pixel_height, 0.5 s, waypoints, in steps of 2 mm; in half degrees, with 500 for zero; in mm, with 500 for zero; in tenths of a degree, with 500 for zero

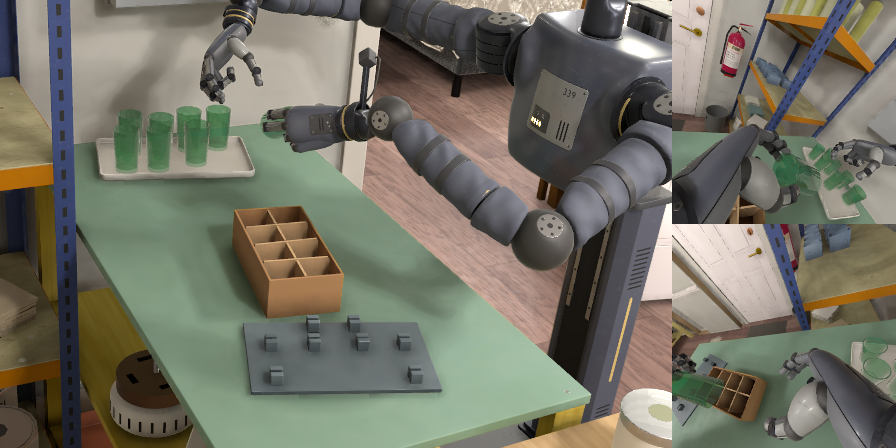R -121 728 1920, 49 59 -64, -87 32 -37, 63, tips 15 7 125, 24 85 126, 6 86 125, -10 41 66, -22 40 59. L -17 703 1717, -32 43 85, 93 -2 36, 40, tips 15 -19 124, 24 -74 125, 6 -74 125, -10 -42 56, -22 -42 51. Base. Camera 1771, 4 46 89, 100 -9 0

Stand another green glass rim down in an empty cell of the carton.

R220093502531491531501t500500500i500501500m500500500r500500499l501499501 L280128525459519498485t503480496i499511498m500510497r500500500l501501501 B500500501
